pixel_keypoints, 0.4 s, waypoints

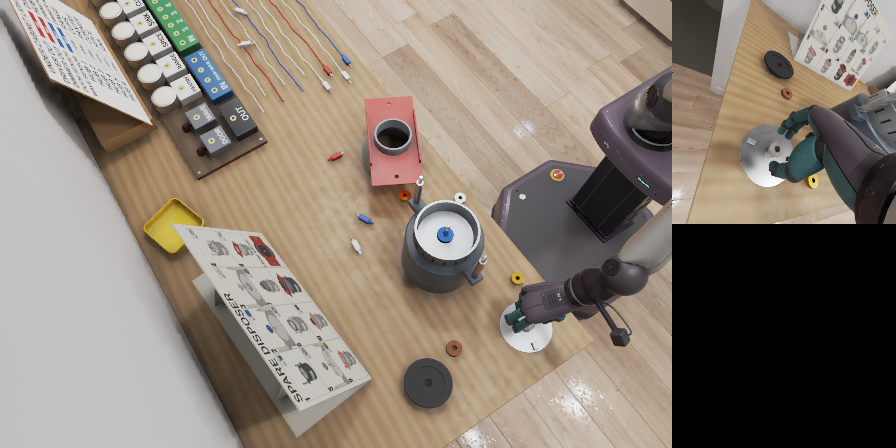R 406 205 1163, 4 41 91, -99 16 -3, 45, tips 15 16 125, 24 76 126, 6 76 126, -10 40 66, -21 39 59. Base. Camera 1207, -5 -41 -91

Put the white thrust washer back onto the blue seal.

R708623510702644509679650509t500507500i500492500m500491500r500500500l500500500 B500500500
